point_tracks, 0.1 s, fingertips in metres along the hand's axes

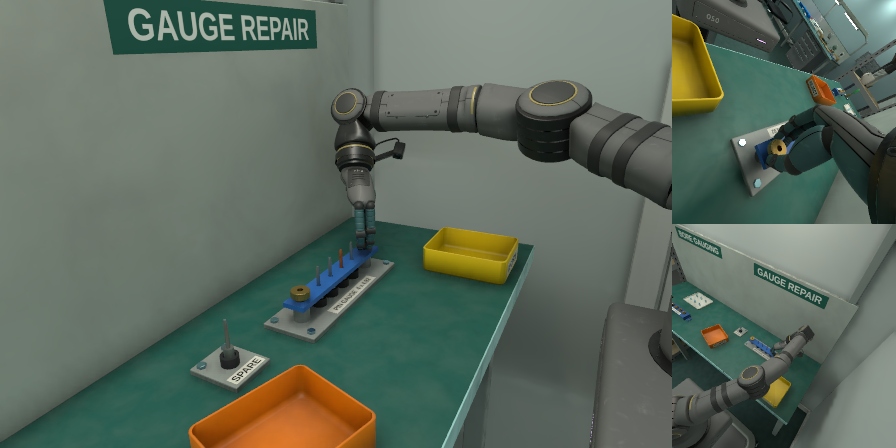R 46 25 762, 3 94 34, -3 34 -94, 20, tips 12 23 105, 20 54 105, 5 55 105. Base. Camera 1142, -3 -94 -35
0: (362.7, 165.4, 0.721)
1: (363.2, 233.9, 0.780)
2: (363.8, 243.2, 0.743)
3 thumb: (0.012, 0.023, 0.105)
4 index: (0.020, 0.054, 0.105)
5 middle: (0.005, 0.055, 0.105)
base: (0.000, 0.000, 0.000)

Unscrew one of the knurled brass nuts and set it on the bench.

0: (362.0, 165.8, 0.720)
1: (363.5, 234.2, 0.780)
2: (363.3, 243.4, 0.744)
3 thumb: (0.012, 0.022, 0.105)
4 index: (0.020, 0.055, 0.105)
5 middle: (0.005, 0.056, 0.105)
